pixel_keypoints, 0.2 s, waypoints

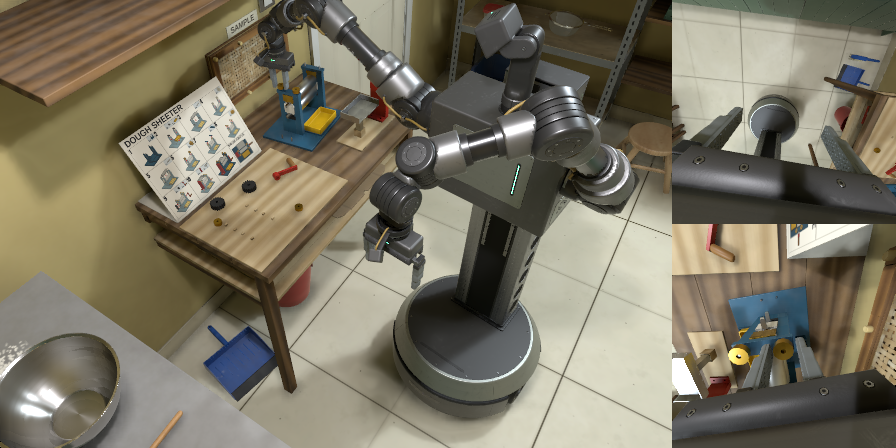R -193 -486 1837, 5 68 73, -92 -26 30, 33. L 119 93 1115, 5 68 73, -75 -46 48, 110. Base. Camera 1213, -5 -68 -73

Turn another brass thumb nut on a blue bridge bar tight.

R439244500447294499441288501 L557507500 B500500500
